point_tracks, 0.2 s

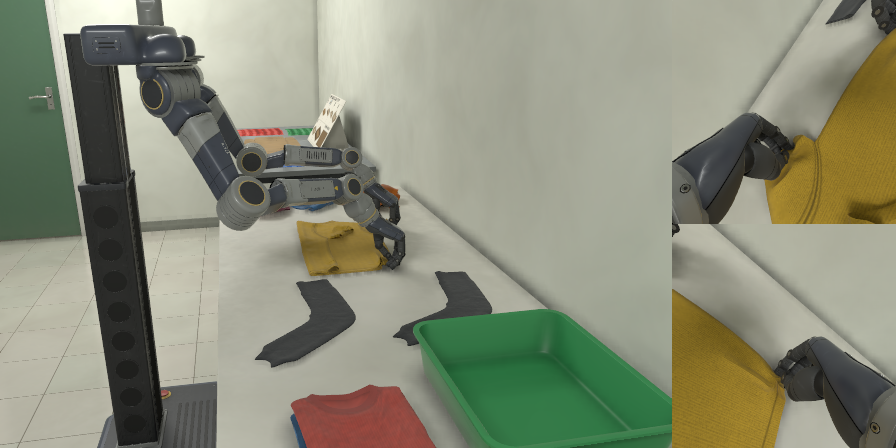R 138 99 1512, 2 95 31, 99 -7 15, 0, tips 16 57 117, 24 57 125, 4 45 121, -13 50 122, -28 52 109. L 151 10 1786, 3 95 30, -94 -8 34, 0, tips 13 -49 120, 22 -57 125, 3 -58 126, -13 -51 122, -28 -52 109. Base. Camera 1377, -1 -95 -31
0: (387.7, 217.3, 1.475)
1: (383.7, 261.1, 1.511)
2: (391.1, 260.4, 1.514)
3: (0.016, 0.057, 0.117)
4: (0.024, 0.057, 0.125)
5: (0.004, 0.045, 0.121)
6: (-0.013, 0.050, 0.122)
7: (-0.028, 0.052, 0.109)
10: (383.6, 188.8, 1.749)
11: (380.5, 226.0, 1.789)
12: (386.7, 226.6, 1.782)
13: (0.013, -0.049, 0.120)
14: (0.022, -0.057, 0.125)
15: (0.003, -0.058, 0.126)
16: (-0.013, -0.051, 0.122)
17: (-0.028, -0.052, 0.109)
base: (0.000, 0.000, 0.000)

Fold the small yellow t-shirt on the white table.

0: (387.0, 216.1, 1.475)
1: (382.6, 259.9, 1.511)
2: (390.0, 259.4, 1.514)
3: (0.020, 0.077, 0.104)
4: (0.019, 0.033, 0.114)
5: (0.004, 0.042, 0.120)
10: (382.7, 187.6, 1.748)
11: (379.3, 224.8, 1.788)
12: (385.5, 225.4, 1.782)
13: (0.020, -0.076, 0.103)
14: (0.019, -0.033, 0.114)
15: (0.005, -0.044, 0.119)
17: (-0.028, -0.053, 0.109)
